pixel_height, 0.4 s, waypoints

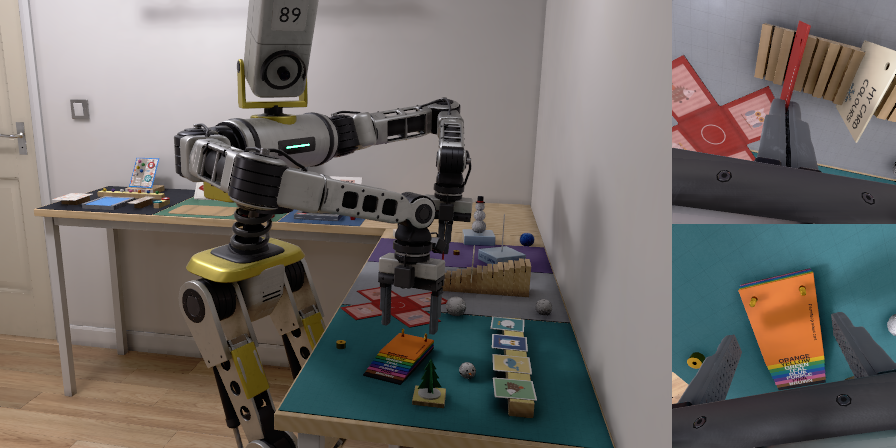R 135 451 1080, -2 100 -5, 88 -1 -47, 82. L 252 407 1419, -4 100 1, 97 4 -22, 1. Base. Camera 512, 0 24 97, 100 0 0

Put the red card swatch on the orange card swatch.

R408247178491481463500 L443234164508494547499 B500500500
